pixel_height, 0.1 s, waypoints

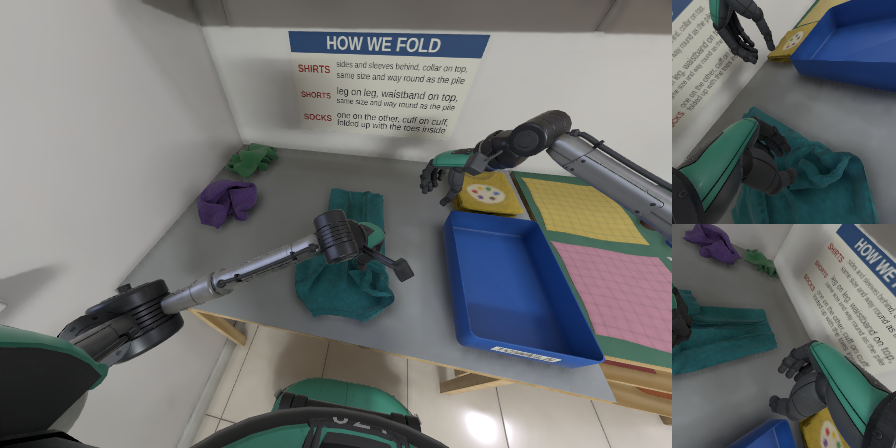R 232 365 401, 0 100 1, -52 -1 85, 36, tips 15 22 125, 22 72 126, 4 72 126, -13 73 121, -28 75 109. L 66 454 275, 0 100 0, -55 0 -83, 24, tips 15 -27 124, 21 -66 125, 4 -66 125, -13 -67 121, -27 -69 109. Base. Head 9 43. Camera 522, -1 76 65, 100 2 0

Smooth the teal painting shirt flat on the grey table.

R435193158500500500499t500500500i500500500m500500500r500499500l500500500 L369260066500500500499t500500500i500500500m500501499r500499500l500500500 B500500500 E499500
